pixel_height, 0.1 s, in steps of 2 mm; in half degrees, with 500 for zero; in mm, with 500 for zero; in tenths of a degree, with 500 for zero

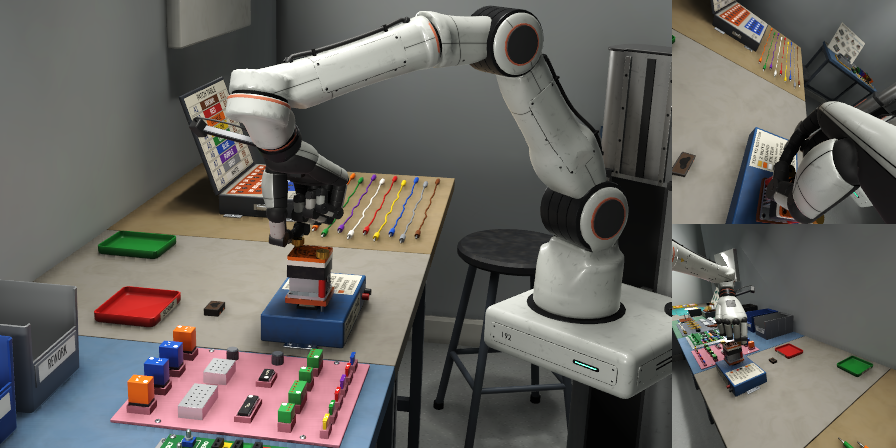R -58 484 1456, 1 100 1, 45 -1 89, 0, tips 31 58 151, 28 77 155, 9 63 90, -14 59 81, -31 60 73. Base. Camera 1434, 0 29 96, 100 -1 0

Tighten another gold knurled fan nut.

R298245476499495501500t498496500i500503499m500500500r500500500l500500500 B500500500
